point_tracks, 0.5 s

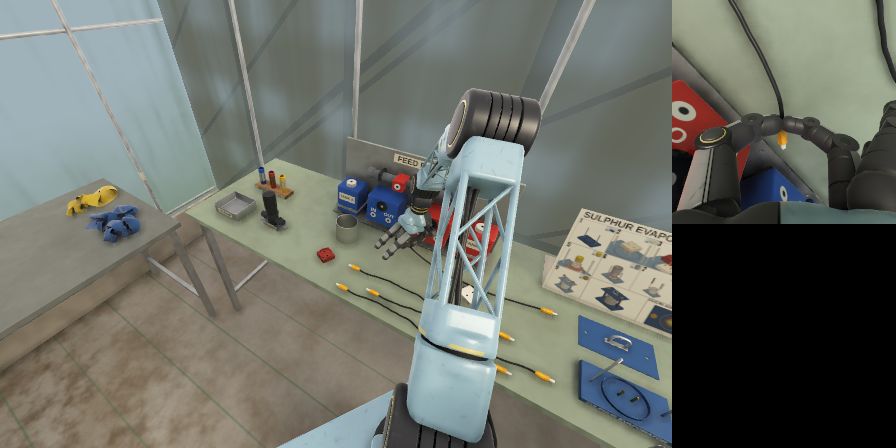R 287 84 1127, -2 76 65, -93 23 -30, 0, tips 0 -14 160, 30 125 157, 0 7 162, -30 125 157. Base. Head -23 41. Camera 1704, 0 -76 -65
0: (414.5, 221.1, 1.049)
1: (410.4, 243.9, 1.130)
2: (406.1, 245.1, 1.124)
3: (0.000, -0.014, 0.160)
4: (0.030, 0.125, 0.157)
5: (0.000, 0.007, 0.162)
6: (-0.030, 0.125, 0.157)
base: (0.000, 0.000, 0.000)
head: (-0.403, 0.713)

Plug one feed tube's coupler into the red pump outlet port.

0: (414.6, 220.4, 1.046)
1: (410.6, 243.3, 1.127)
2: (406.2, 244.5, 1.121)
3: (0.000, 0.012, 0.141)
4: (0.030, 0.111, 0.168)
5: (0.000, -0.030, 0.129)
6: (-0.030, 0.111, 0.168)
base: (0.000, 0.000, -0.001)
